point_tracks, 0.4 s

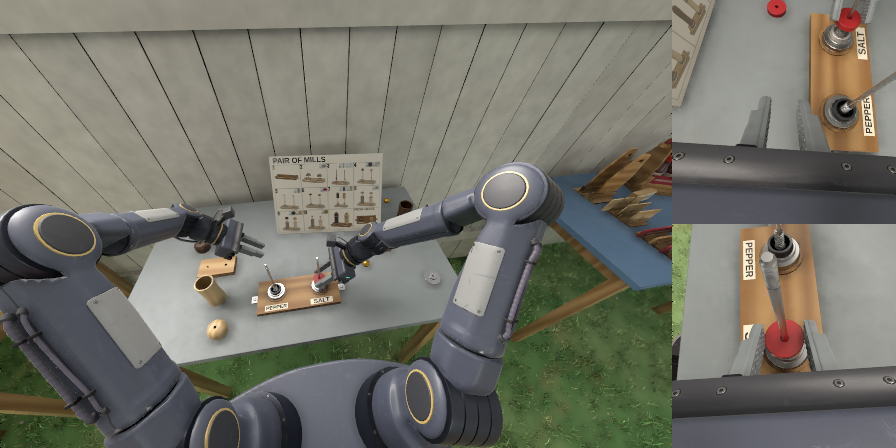R -52 164 694, -70 56 45, -16 -72 67, 38. L -240 81 705, 70 41 59, 14 72 -67, 25. Base. Camera 697, 0 -68 -73
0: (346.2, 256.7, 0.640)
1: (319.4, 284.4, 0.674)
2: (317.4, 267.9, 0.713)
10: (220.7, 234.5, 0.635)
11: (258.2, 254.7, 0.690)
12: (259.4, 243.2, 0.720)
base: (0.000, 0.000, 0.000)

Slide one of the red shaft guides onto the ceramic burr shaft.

0: (346.3, 256.7, 0.640)
1: (319.7, 286.4, 0.670)
2: (317.2, 266.2, 0.718)
10: (249.9, 231.7, 0.667)
11: (282.2, 257.7, 0.705)
12: (284.5, 237.9, 0.760)
